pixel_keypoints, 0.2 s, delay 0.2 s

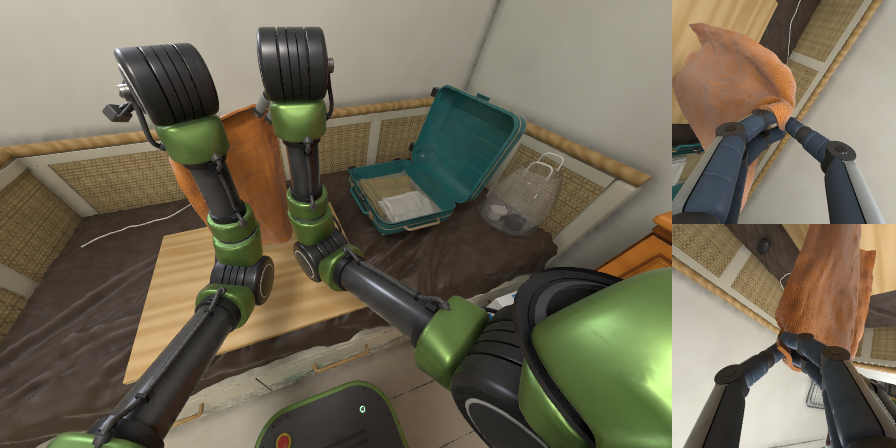R -145 -244 478, -54 4 84, -38 88 -29, 0, tips 0 -5 145, 12 4 146, -12 9 148. L -307 -207 448, -36 2 93, -59 -78 -21, 0, tips 0 8 146, 12 -7 147, -12 -5 147. Base. Head -18 46. Camera 722, 0 -69 -72

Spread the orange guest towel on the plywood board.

R454278500436322500432333500t500528482i500477487m500474485 L323291500342338500350351500t500469480i500525486m500523487 B500500500
